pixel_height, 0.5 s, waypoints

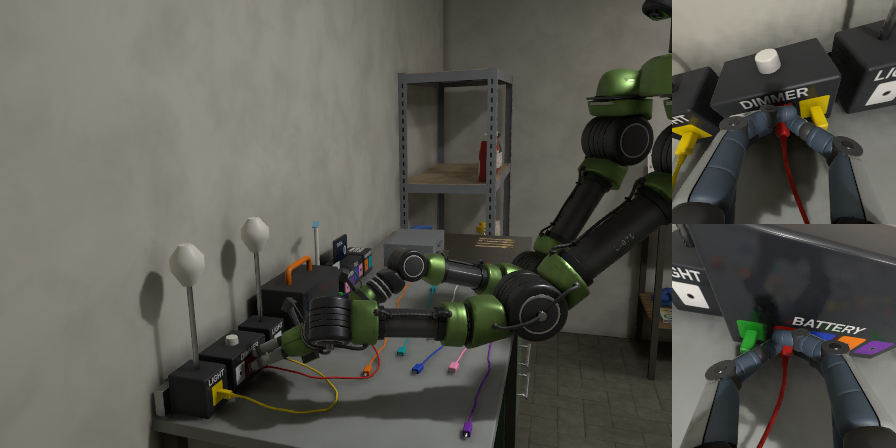R -47 482 1246, -79 50 36, 26 -26 93, 0, tips 0 -10 142, 12 -3 140, -12 17 147. L -172 482 1040, -82 48 32, 49 27 83, 0, tips 0 9 142, 12 4 139, -12 -16 146. Base. Camera 526, -1 20 98, 100 4 0

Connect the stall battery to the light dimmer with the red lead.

R338307075500501500509t500496502i500514506m500499500 L264355054500500500501t500502501i500494502m500502500 B500500500
